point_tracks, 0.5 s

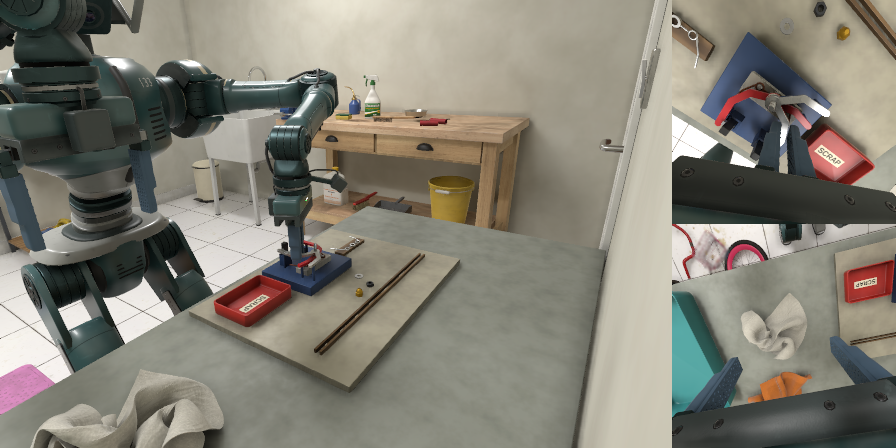R -257 -7 438, 3 93 37, 56 -32 77, 110. L -75 52 790, 3 93 37, -15 37 -92, 10. Base. Camera 413, -3 -93 -37
0: (64.4, 100.5, 0.394)
1: (26.7, 238.2, 0.388)
2: (150.2, 199.9, 0.488)
10: (292.1, 190.8, 0.745)
11: (294.5, 253.5, 0.776)
12: (298.2, 246.8, 0.803)
base: (0.000, 0.000, 0.000)

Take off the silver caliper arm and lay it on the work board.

10: (292.3, 188.0, 0.744)
11: (295.3, 249.8, 0.779)
12: (297.8, 245.3, 0.798)
